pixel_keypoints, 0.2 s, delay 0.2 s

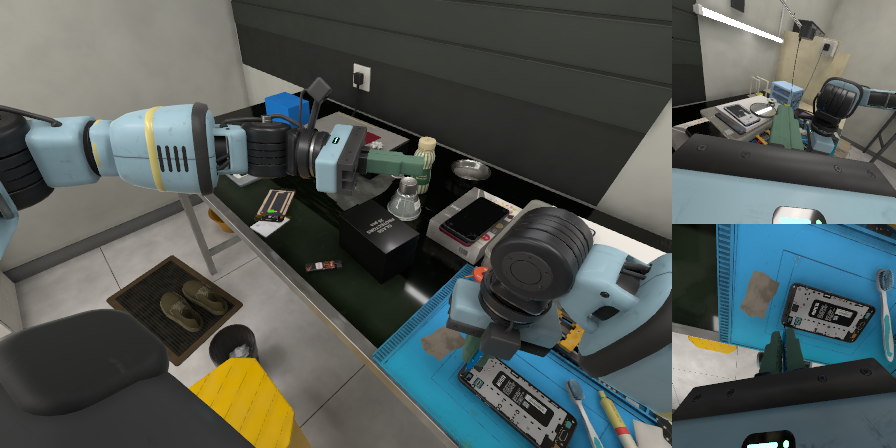R 195 183 445, -1 75 66, 94 23 -24, 7. L 104 -77 420, 97 15 -18, -23 64 -73, 0. Base. Camera 507, 0 -75 -66

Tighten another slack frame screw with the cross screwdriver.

R665619501630698483640686518 L490397500576419496577405504 B500500500
